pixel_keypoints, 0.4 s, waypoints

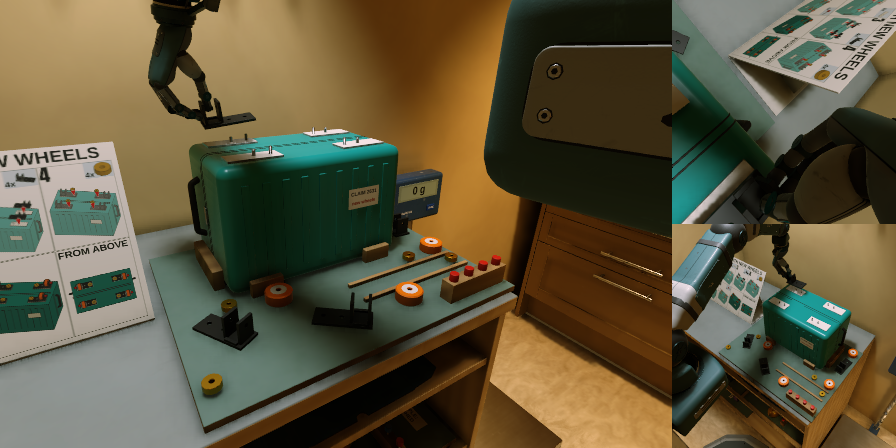R -243 -207 677, 35 55 76, -74 66 -13, 7, tips 15 36 124, 21 59 125, 4 57 125. Base. Camera 399, 1 -91 -41

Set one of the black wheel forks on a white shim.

R314234533366318524356328527t500501500i500499500m500499500 B500500500
